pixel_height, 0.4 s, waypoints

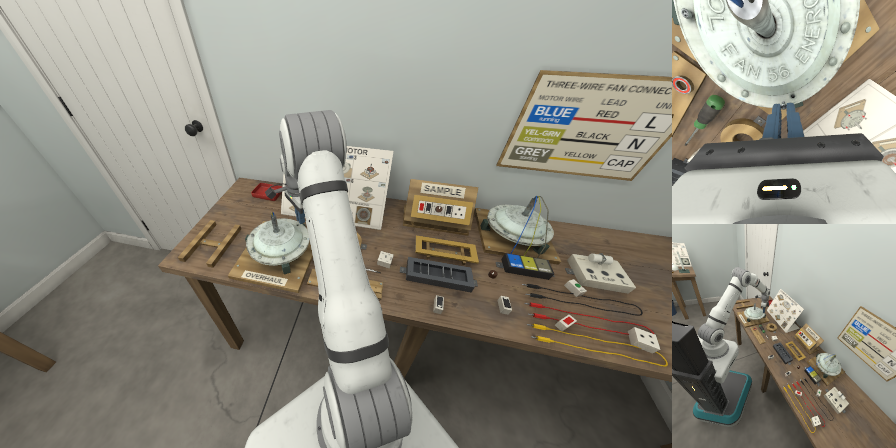R -125 620 700, 0 100 2, -56 -1 83, 8. Base. Head -35 43. Camera 706, 0 68 74, 100 0 0

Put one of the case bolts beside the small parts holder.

R319234088499594501492 B500500500
